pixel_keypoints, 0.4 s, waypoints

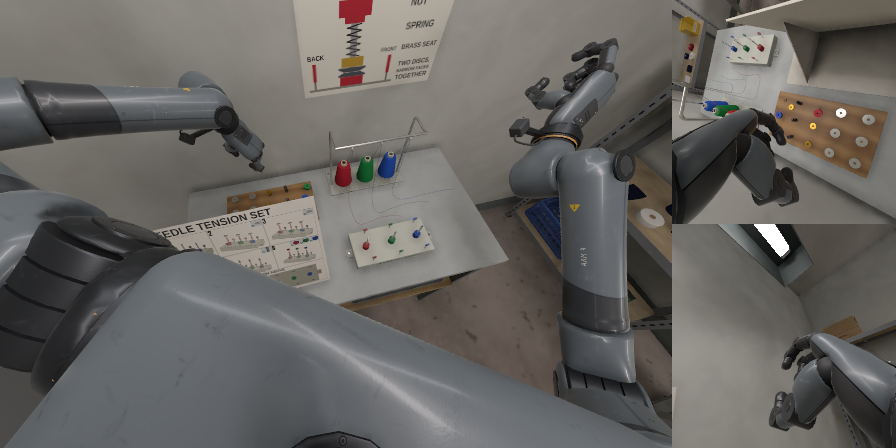R 416 -289 425, 3 -83 56, 69 -39 -61, 20, tips 17 21 107, 26 71 109, 6 44 75, -13 40 67. L -273 -192 678, -40 8 91, -84 -42 -33, 20, tips 17 -22 108, 26 -71 109, 6 -44 75, -13 -40 67. Base. Head 22 62. Camera 741, 0 -47 -88

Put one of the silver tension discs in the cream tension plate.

R705345633649306580665285605t500500500i500500500m500500500r500500500 L398385573394421560411424558t500500500i500500501m500501500r500501500 B500500500
